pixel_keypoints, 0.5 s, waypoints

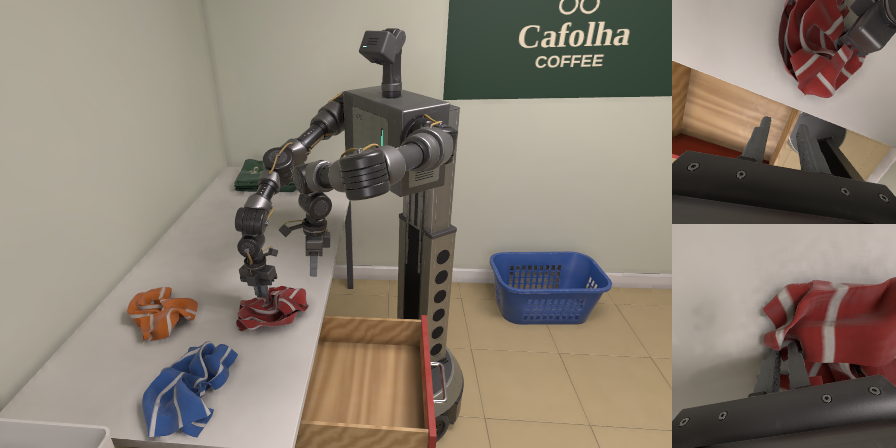R -240 245 1526, 10 89 44, 93 7 -36, 12. L -65 128 1349, -4 89 46, -4 -46 89, 35. Base. Camera 1723, -4 -89 -46

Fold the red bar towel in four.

R422564499426611498432611501 L478510500 B500500500
